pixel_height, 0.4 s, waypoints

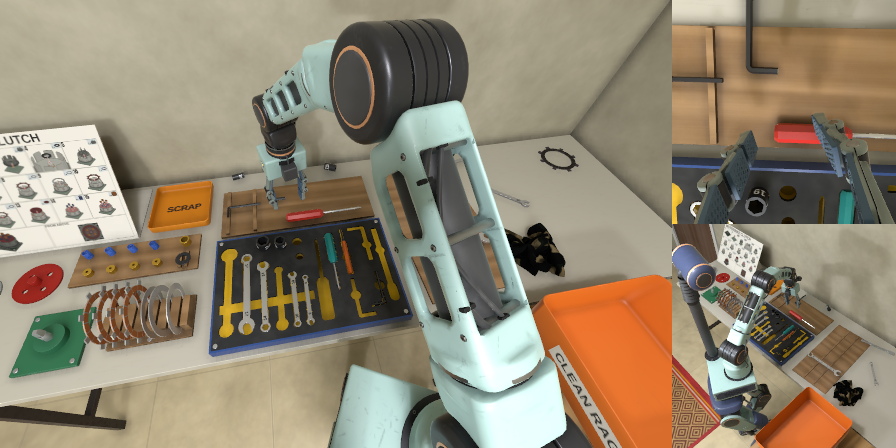R -129 587 539, -6 99 12, 89 0 45, 65. Base. Camera 679, 0 80 61, 100 0 0

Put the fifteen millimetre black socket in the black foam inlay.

R306174092514551504500 B500500500
